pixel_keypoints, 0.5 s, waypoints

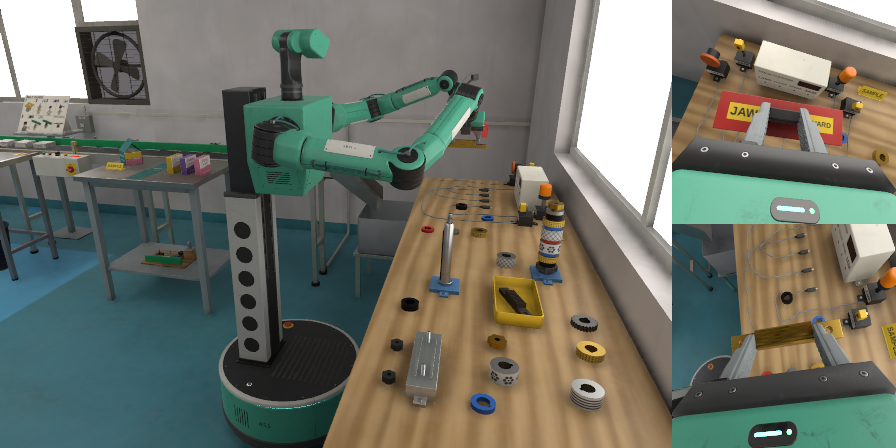R 451 -295 1682, 18 50 85, 96 8 -25, 72. L 594 -433 1988, 69 71 16, -15 35 -93, 35. Base. Camera 1467, -1 -94 -35

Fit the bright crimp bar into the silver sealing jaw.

R629337498615371497639372499 L623309498643343501641341496 B490421501
